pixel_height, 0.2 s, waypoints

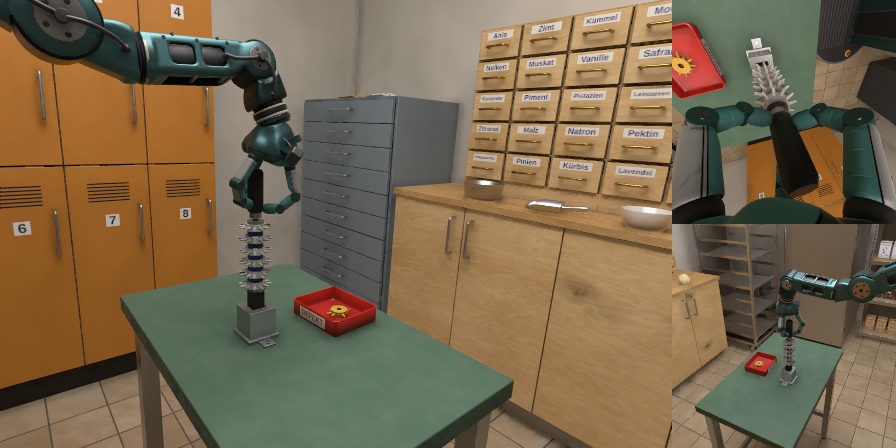R -142 147 711, -28 96 -1, -96 -28 -3, 24, tips 0 -24 136, 16 9 135, -16 9 135. Base. Camera 391, 1 23 97, 100 -4 0

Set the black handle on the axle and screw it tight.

R251208244500555501485t500513492i487492490m514492489 B500500500
